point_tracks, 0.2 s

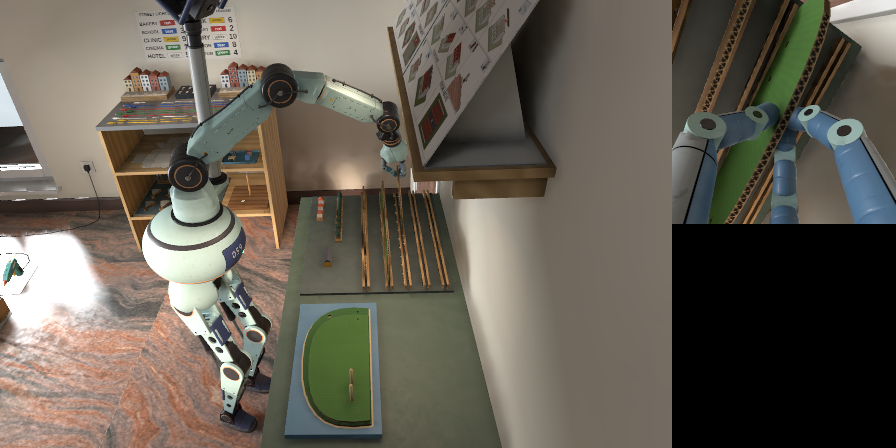R 218 -177 1788, 24 60 76, 97 -14 -19, 1, tips 0 -12 146, 4 4 146, -6 4 146. Base. Camera 1909, -6 -82 -57
0: (393.0, 146.8, 1.696)
1: (395.2, 172.1, 1.790)
2: (401.3, 171.1, 1.786)
3: (0.000, -0.012, 0.146)
4: (0.004, 0.004, 0.146)
5: (-0.006, 0.004, 0.146)
base: (0.000, 0.000, 0.000)

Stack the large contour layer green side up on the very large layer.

0: (387.3, 134.4, 1.669)
1: (387.7, 161.3, 1.765)
2: (402.6, 158.0, 1.753)
3: (0.000, 0.014, 0.129)
4: (-0.026, -0.015, 0.117)
5: (0.024, -0.014, 0.118)
